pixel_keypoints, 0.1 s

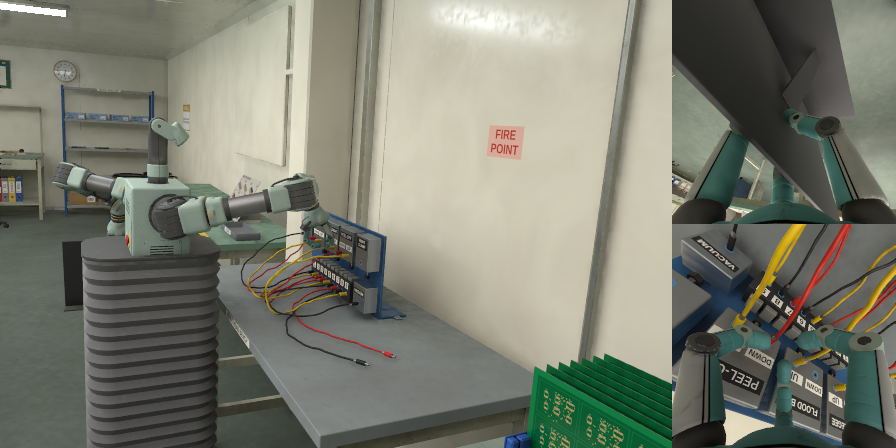R -36 75 1994, 32 88 34, -55 -11 83, 33, tips 0 -25 133, 22 12 133, -21 12 132. L -944 119 2410, -17 90 39, 41 43 -80, 0, tips 0 7 147, 5 -6 146, -4 -6 145. Base. Camera 650, 6 -98 -18

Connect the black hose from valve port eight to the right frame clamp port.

R471471481484521477475516483t500500500i500500500m500500500 L283501499284545490281532509t500462468i460526451m538526454 B500500500
